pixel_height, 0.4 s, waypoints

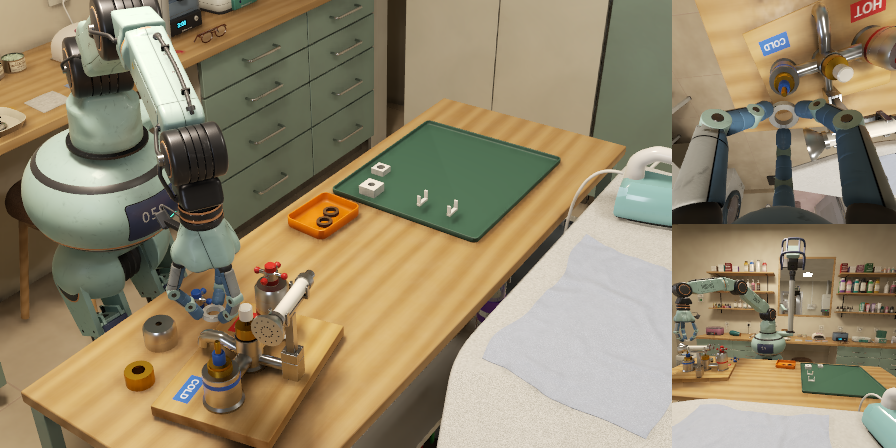R -196 790 1017, 0 100 0, 95 0 31, 28, tips 0 -22 146, 19 11 146, -20 11 146. Base. Camera 996, -1 54 84, 100 2 0

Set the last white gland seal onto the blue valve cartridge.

R213319182500500500485t500504499i494496497m507497498 B500500500
